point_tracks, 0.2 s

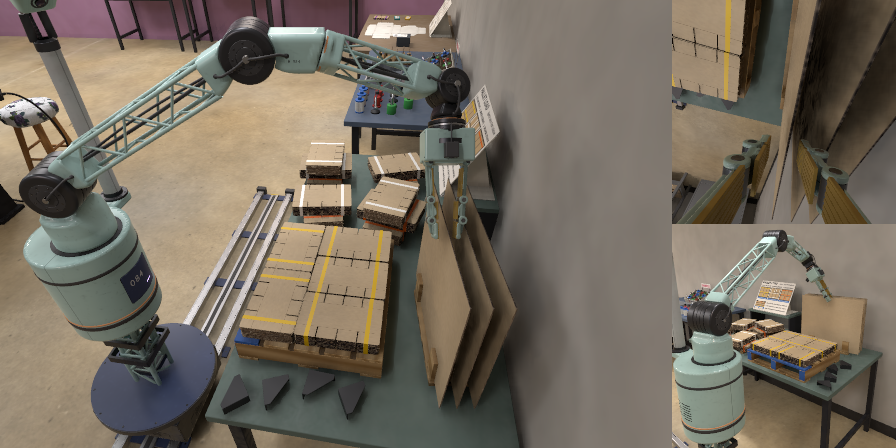R 272 12 1001, 1 100 6, 100 -1 -4, 40. Base. Camera 1055, -3 -78 -63
0: (445.2, 179.0, 0.994)
1: (432.7, 227.8, 1.002)
2: (457.0, 227.7, 1.000)
base: (0.000, 0.000, 0.000)

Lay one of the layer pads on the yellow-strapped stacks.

0: (445.1, 178.8, 0.994)
1: (432.6, 227.6, 1.001)
2: (457.0, 227.5, 0.999)
